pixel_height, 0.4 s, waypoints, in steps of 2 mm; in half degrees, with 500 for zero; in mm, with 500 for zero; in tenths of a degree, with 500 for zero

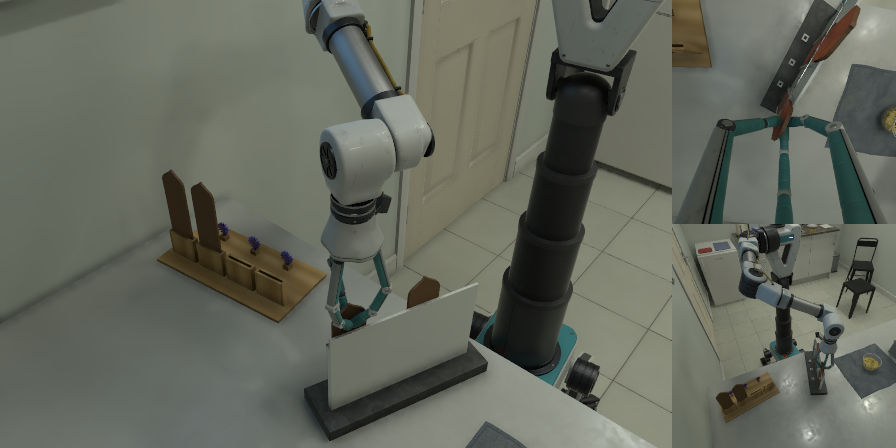R 17 704 677, -1 100 -1, 45 0 -89, 1, tips 0 -10 199, 4 3 199, -4 3 199. Base. Camera 1682, 0 61 79, 100 1 0

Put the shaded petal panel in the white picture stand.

R349308501500500500508t500496499i503502500m496502500 B500500500
